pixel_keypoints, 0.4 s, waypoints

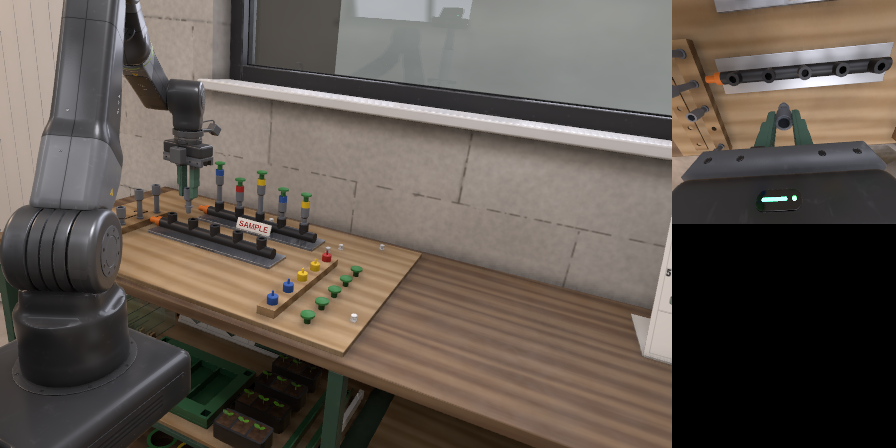R -358 -78 1148, -10 94 34, 91 23 -36, 22. Base. Camera 508, 10 -94 -34

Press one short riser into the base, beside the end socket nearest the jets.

R392387501388458498395460505 B500500500
